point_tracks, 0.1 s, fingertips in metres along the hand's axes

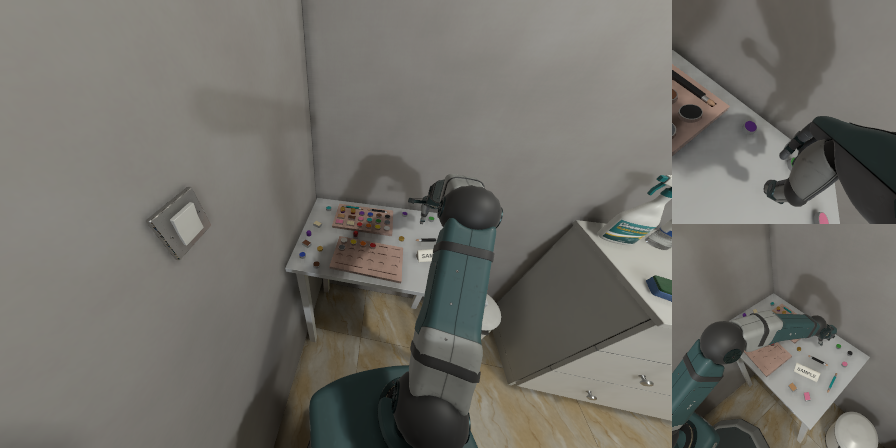R 371 -28 963, -1 74 68, 34 -63 69, 21, tips 15 22 124, 15 73 125, 6 43 74. Base. Camera 687, 0 -73 -68
0: (429.5, 193.5, 0.882)
1: (421.0, 219.5, 0.949)
2: (421.7, 213.6, 0.978)
3 thumb: (0.015, 0.022, 0.124)
4 index: (0.015, 0.073, 0.125)
5 middle: (0.006, 0.043, 0.074)
base: (0.000, 0.000, 0.000)

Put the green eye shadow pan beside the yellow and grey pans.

0: (438.5, 192.2, 0.897)
1: (429.4, 217.8, 0.965)
2: (430.4, 212.0, 0.993)
3 thumb: (0.015, 0.021, 0.124)
